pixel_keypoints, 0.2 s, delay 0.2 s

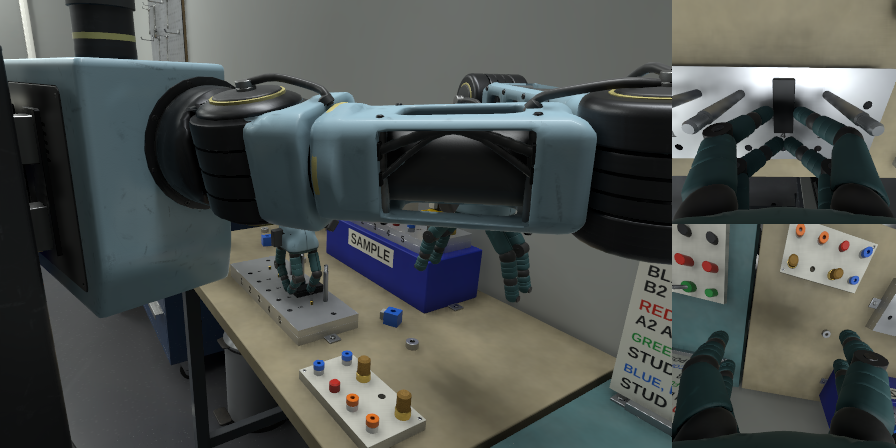R 181 64 618, -2 95 30, -73 -22 65, 112, tips 19 -66 131, 19 66 131, -19 66 131, -19 -66 131. L -74 120 899, 0 95 32, 53 27 -80, 20, tips 19 17 130, 19 -19 131, -19 -7 128, -19 7 128. Base. Camera 1288, 2 -95 -30

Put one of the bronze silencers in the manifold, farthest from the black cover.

R643440500680592500591550500t500500500i500500500m500500500r500500500 L444467511453560506442548515t500506500i500495500m500485503r500515503 B500500500
